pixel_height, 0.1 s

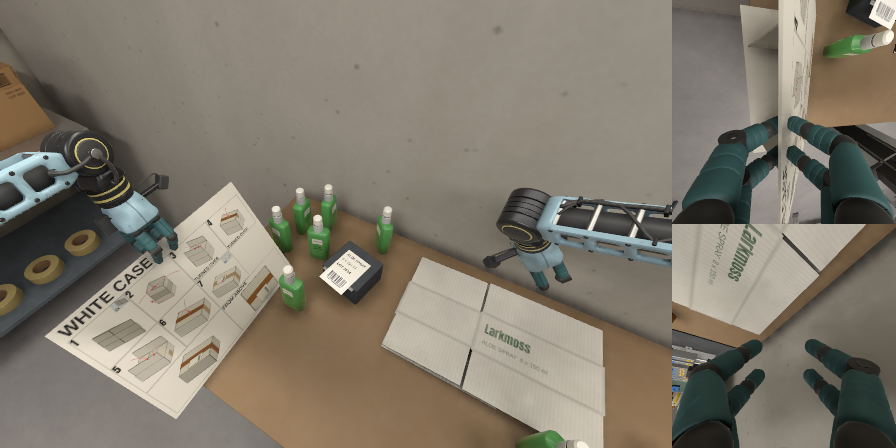R 428 536 347, 57 82 8, -14 0 99, 43, tips 19 -30 131, 19 30 131, -19 30 131, -19 -30 132. L -346 488 357, 19 98 -10, 85 -21 -47, 0, tips 19 10 129, 19 -4 130, -19 -5 130, -19 10 129. Base. Head 0 49. Camera 740, 0 75 66, 100 0 0

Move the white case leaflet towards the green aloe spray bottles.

R540267204t500500500i500500500m500499500r500501500 L161249252500500500504t500504500i500496499m500496499r500504500 E500500
